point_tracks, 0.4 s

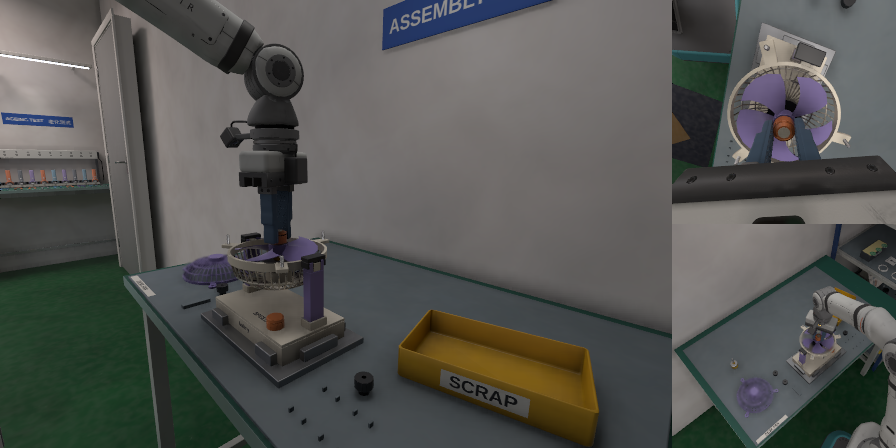R -89 14 505, -1 98 19, 40 -17 90, 25. Base. Camera 275, 1 -98 -19
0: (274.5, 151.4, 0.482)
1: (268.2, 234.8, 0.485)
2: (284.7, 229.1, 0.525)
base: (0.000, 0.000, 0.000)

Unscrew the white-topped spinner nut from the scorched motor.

0: (274.8, 151.5, 0.482)
1: (267.5, 236.2, 0.477)
2: (285.3, 228.1, 0.533)
